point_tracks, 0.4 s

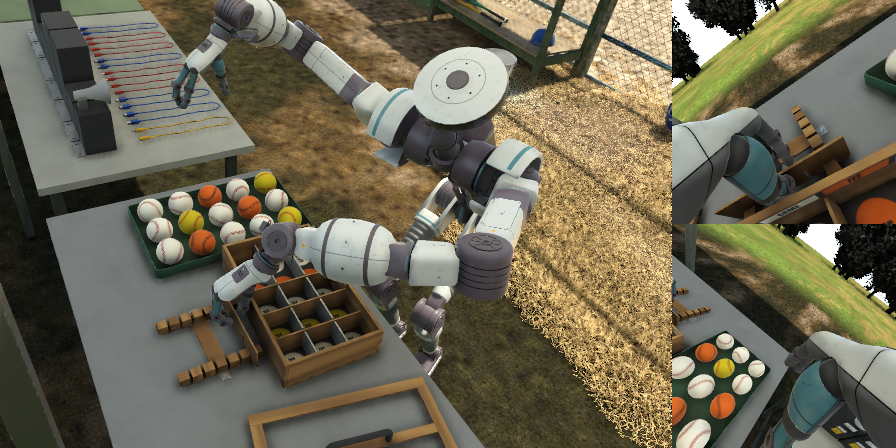R -378 -367 1643, -11 76 64, -75 36 -55, 119, tips 21 -14 152, 30 130 154, 6 130 155. L -253 221 1411, -11 76 64, 86 -25 45, 13, tips 21 -41 153, 33 -74 155, 9 -75 155. Base. Camera 1170, 11 -75 -65
0: (202.1, 55.7, 1.566)
1: (224.5, 89.7, 1.682)
2: (181.8, 100.9, 1.605)
3: (0.021, -0.014, 0.152)
4: (0.030, 0.130, 0.154)
5: (0.006, 0.130, 0.155)
10: (232.1, 278.5, 1.334)
11: (238.7, 310.4, 1.418)
12: (226.2, 314.6, 1.404)
13: (0.021, -0.041, 0.153)
14: (0.033, -0.074, 0.155)
15: (0.009, -0.075, 0.155)
base: (0.000, 0.000, 0.000)

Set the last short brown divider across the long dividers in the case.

0: (202.2, 55.6, 1.566)
1: (224.5, 89.6, 1.682)
2: (181.9, 100.9, 1.605)
10: (232.2, 278.4, 1.334)
11: (236.8, 311.0, 1.416)
12: (228.3, 313.9, 1.406)
13: (0.021, -0.046, 0.153)
14: (0.033, -0.068, 0.155)
15: (0.009, -0.070, 0.155)
